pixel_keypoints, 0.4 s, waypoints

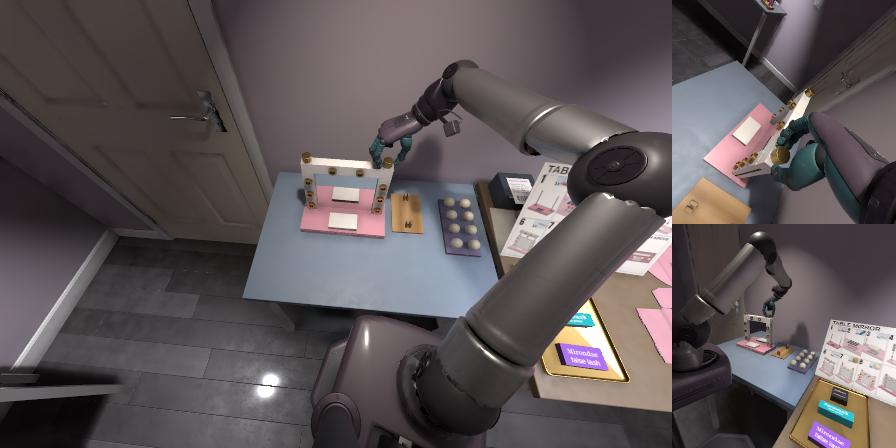R 145 -174 676, 0 52 85, -100 2 -1, 31, tips 15 24 124, 24 69 125, 6 70 126, -10 40 65, -21 39 59. Base. Camera 746, 0 -53 -85

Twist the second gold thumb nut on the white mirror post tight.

R560349504558405504544406501t500502500i500491500m501490500r500500501l500500501 B500500501
